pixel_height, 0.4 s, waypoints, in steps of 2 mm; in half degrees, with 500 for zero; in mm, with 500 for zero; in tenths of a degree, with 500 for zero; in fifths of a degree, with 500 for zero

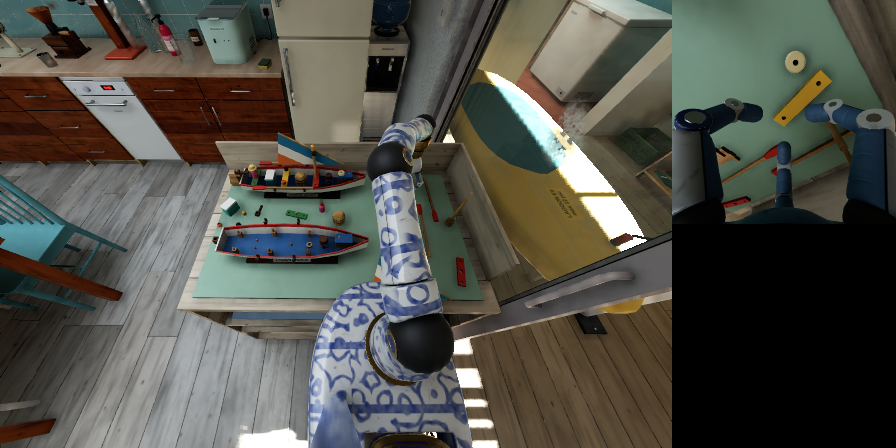R 269 672 635, -1 100 0, 95 1 30, 52, tips 0 -34 135, 29 17 135, -30 17 135. Base. Head 0 57. Camera 1594, 0 84 55, 100 0 0

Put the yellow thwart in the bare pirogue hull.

R404182451501519500499t500500499i500500500m500500500 B500500500
